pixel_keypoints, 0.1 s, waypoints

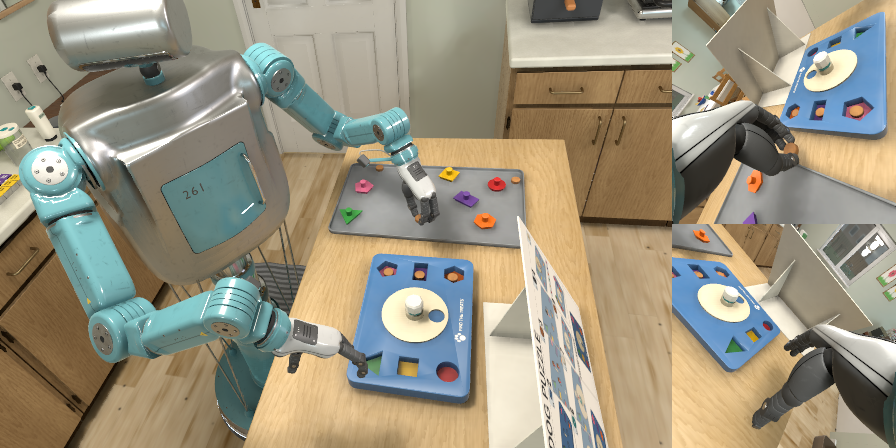R -17 243 805, 14 72 68, 99 -7 -13, 96, tips 15 -12 123, 21 106 124, 4 106 125. L 198 -20 1123, 15 72 68, -58 -50 65, 15, tips 15 -32 124, 24 -62 125, 7 -62 125. Base. Camera 883, -14 -72 -68

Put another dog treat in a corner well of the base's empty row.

R477652500456712501523710501t500500500 L575477405573533409580541416t502487496i499506499m500505498 B500500500
